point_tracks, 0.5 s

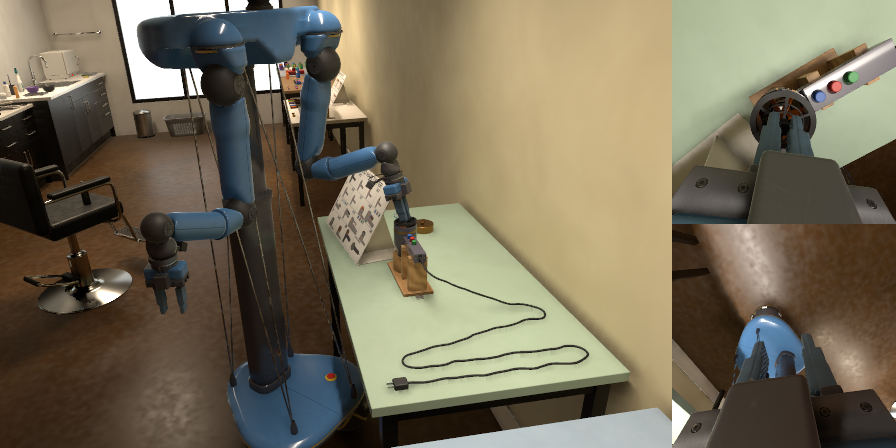R -415 213 1313, 5 91 40, -100 3 5, 40. L 230 -25 1729, 29 93 24, -53 37 -77, 12. Base. Camera 886, -5 -92 -40
0: (164.0, 264.8, 1.264)
1: (184.2, 305.9, 1.311)
2: (161.1, 306.5, 1.314)
10: (393.9, 181.8, 1.700)
11: (401.4, 217.2, 1.717)
12: (405.5, 213.7, 1.741)
base: (0.000, 0.000, 0.000)

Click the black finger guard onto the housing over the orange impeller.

10: (396.4, 183.0, 1.697)
11: (402.5, 217.9, 1.723)
12: (405.1, 215.8, 1.739)
